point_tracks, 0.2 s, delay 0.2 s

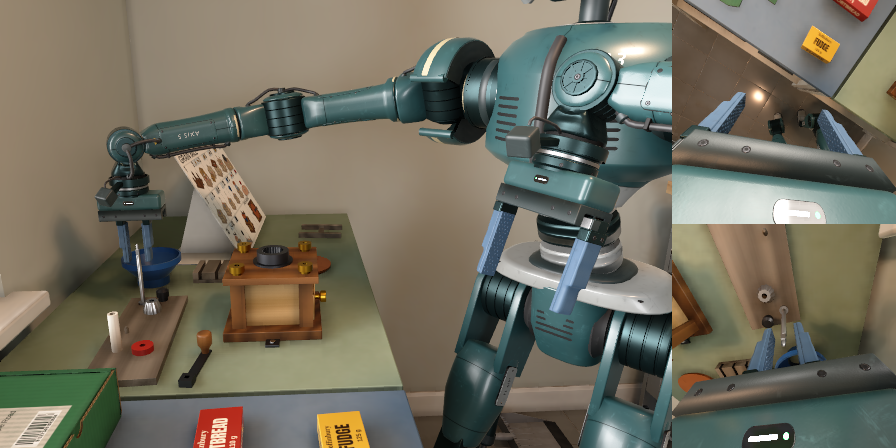R -376 58 991, 0 96 28, -99 4 -11, 28. L 198 61 552, -29 95 14, -39 -25 89, 102. Base. Camera 444, 0 -96 -28
0: (130.0, 192.1, 0.957)
1: (150.2, 253.2, 0.994)
2: (124.1, 254.2, 0.989)
10: (561.3, 171.2, 0.535)
11: (484.7, 261.8, 0.606)
12: (566.7, 302.4, 0.498)
base: (0.000, 0.000, 0.000)

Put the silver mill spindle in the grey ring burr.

0: (130.8, 198.7, 0.961)
1: (150.8, 259.3, 0.997)
2: (124.8, 260.4, 0.992)
10: (561.3, 171.3, 0.534)
11: (484.7, 261.9, 0.606)
12: (566.7, 302.5, 0.498)
